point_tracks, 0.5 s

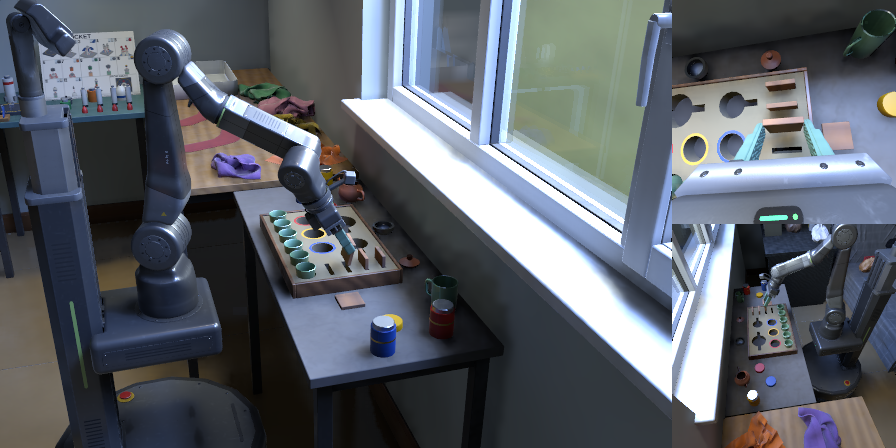R 21 41 1678, 46 70 55, 28 48 -83, 55. Base. Camera 1584, 0 -91 -42
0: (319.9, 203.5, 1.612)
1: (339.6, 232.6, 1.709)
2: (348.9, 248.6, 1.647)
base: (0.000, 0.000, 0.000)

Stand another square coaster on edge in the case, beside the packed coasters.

0: (319.4, 205.3, 1.618)
1: (340.5, 234.7, 1.711)
2: (348.1, 248.8, 1.657)
